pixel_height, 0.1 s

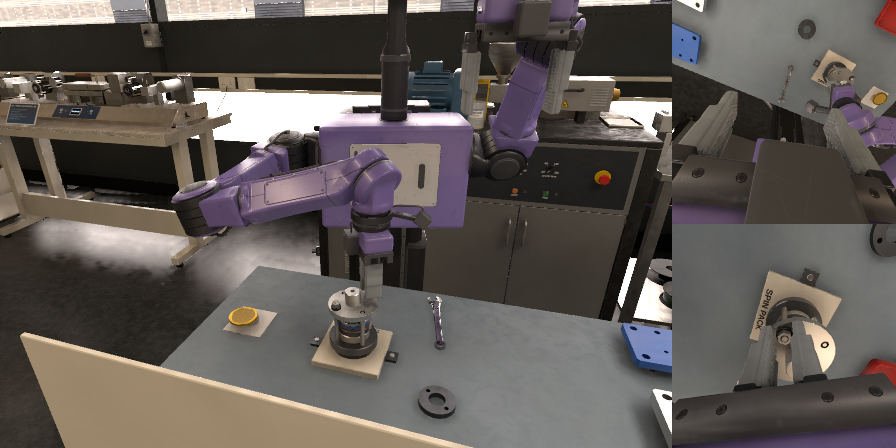R 52 427 661, 0 100 0, 20 0 -98, 19. L 218 92 560, 0 100 0, -100 0 7, 94. Base. Camera 557, -1 41 91, 100 2 0

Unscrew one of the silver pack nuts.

R370283138500511500508 L509103465 B500500500
